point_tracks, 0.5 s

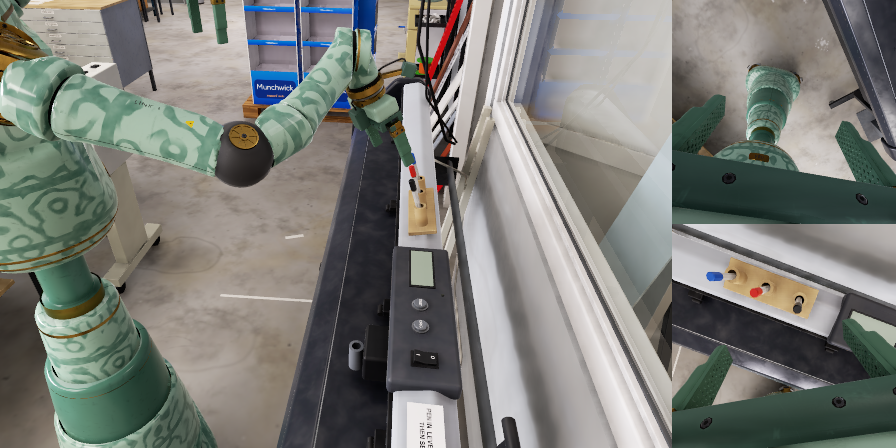R 109 -148 921, 40 69 60, 42 44 -79, 110. L -262 -397 962, 0 82 57, 61 45 -65, 110. Camera 721, 0 -82 -57
0: (368.6, 96.0, 0.849)
1: (374.1, 138.3, 0.973)
2: (408.1, 159.0, 0.870)
10: (198.2, -35.4, 0.893)
11: (222.2, 36.8, 0.919)
12: (195.0, 25.1, 1.004)

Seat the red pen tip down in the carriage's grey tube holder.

0: (360.6, 74.9, 0.884)
1: (371.4, 120.4, 1.003)
2: (405.1, 131.5, 0.894)
10: (197.9, -35.4, 0.893)
11: (222.0, 36.8, 0.919)
12: (194.8, 25.2, 1.004)
